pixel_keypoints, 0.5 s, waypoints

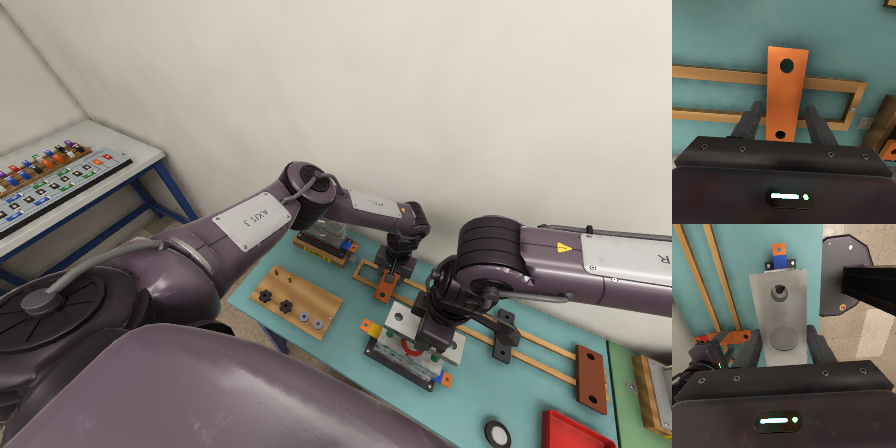R 180 215 509, 0 64 77, -49 67 -55, 56. L 172 170 808, 0 64 77, -88 -37 31, 57. Base. Camera 779, 0 -64 -77

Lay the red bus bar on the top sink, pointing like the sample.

R600638570587646551578688567 L558554522546579512557587527 B500500500
